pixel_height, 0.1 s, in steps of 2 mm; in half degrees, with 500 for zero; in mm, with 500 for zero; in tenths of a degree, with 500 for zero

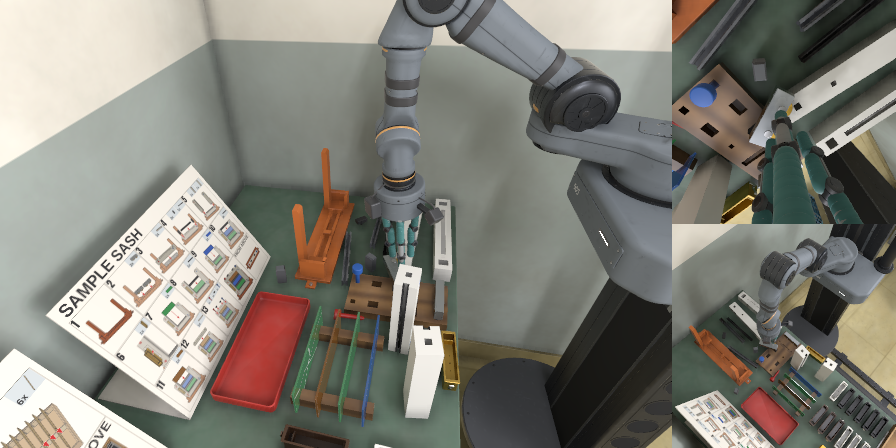R 128 625 640, 10 100 0, 12 -1 99, 32. Base. Camera 1468, -2 64 77, 100 3 0

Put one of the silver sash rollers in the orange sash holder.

R403256419500515497540 B500500500
